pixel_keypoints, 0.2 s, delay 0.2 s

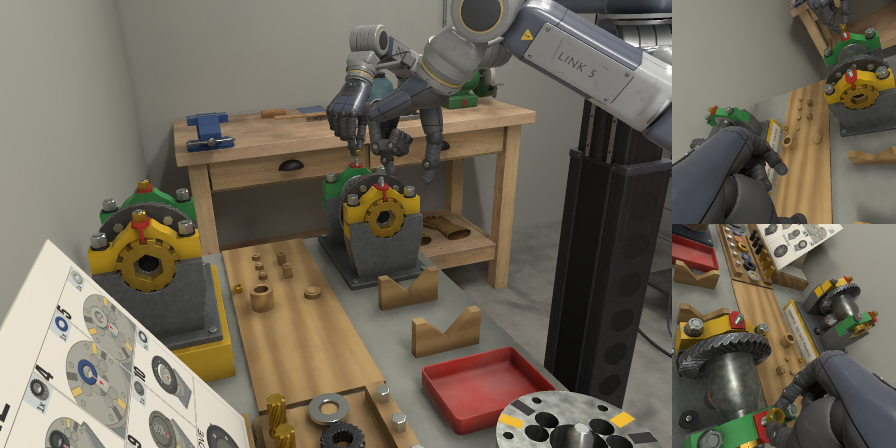R 42 -162 1120, 5 92 39, -47 37 -80, 5, tips 16 32 124, 16 60 125, 7 45 63, -10 43 56, -22 41 51. L 98 -74 716, 4 92 39, 73 23 -65, 27, tips 15 -17 124, 15 -76 125, 6 -43 74, -10 -40 66, -22 -39 60. Base. Camera 505, -5 -92 -39

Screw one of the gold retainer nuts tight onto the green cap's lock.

R517308504520391501516395506t501510497i501490497m500500500r500500500l500500500 L571284500582423502557415498t500500500m500500500r501500500l500500500 B500500500
